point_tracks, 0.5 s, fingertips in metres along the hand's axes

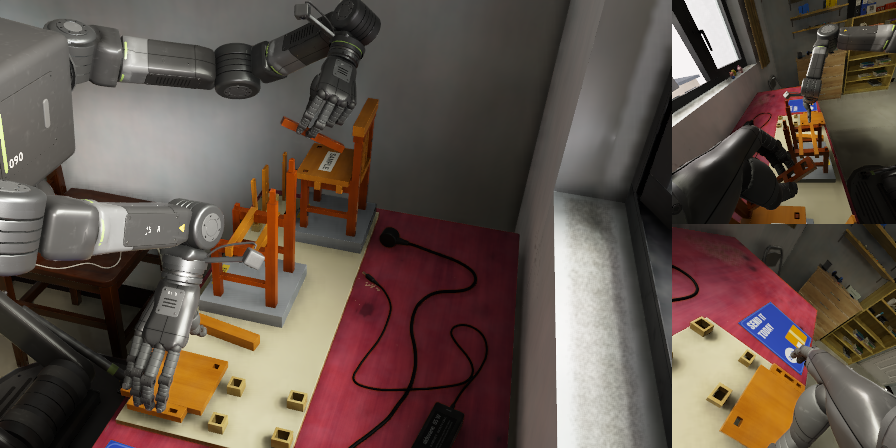R -231 219 1038, -5 83 56, -25 53 -81, 96, tips 15 -32 111, 21 124 112, 4 125 113, -13 126 109, -30 121 88. L -55 -174 1259, -48 80 37, -12 -48 87, 13, tips 14 -26 125, 24 -53 124, 5 -53 124, -10 -42 57, -20 -35 60. Base. Camera 841, 5 -82 -57
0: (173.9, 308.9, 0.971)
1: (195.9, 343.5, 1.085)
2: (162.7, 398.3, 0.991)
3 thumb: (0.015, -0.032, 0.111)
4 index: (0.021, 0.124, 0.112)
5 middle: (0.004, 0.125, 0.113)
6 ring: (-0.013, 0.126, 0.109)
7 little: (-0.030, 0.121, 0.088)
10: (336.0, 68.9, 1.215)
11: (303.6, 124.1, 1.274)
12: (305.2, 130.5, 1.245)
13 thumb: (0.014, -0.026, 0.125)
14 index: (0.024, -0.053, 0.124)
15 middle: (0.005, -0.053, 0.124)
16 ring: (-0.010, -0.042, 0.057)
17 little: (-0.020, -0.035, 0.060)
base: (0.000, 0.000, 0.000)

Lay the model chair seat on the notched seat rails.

0: (174.4, 312.2, 0.974)
1: (196.8, 346.5, 1.088)
2: (162.7, 401.2, 0.994)
3 thumb: (0.015, -0.031, 0.112)
4 index: (0.021, 0.124, 0.111)
6 ring: (-0.013, 0.125, 0.109)
7 little: (-0.029, 0.121, 0.088)
10: (336.0, 69.1, 1.215)
11: (303.9, 125.4, 1.268)
12: (304.9, 129.3, 1.251)
13 thumb: (0.015, -0.043, 0.121)
14 index: (0.022, -0.045, 0.121)
15 middle: (0.006, -0.045, 0.120)
16 ring: (-0.010, -0.042, 0.056)
17 little: (-0.019, -0.035, 0.060)
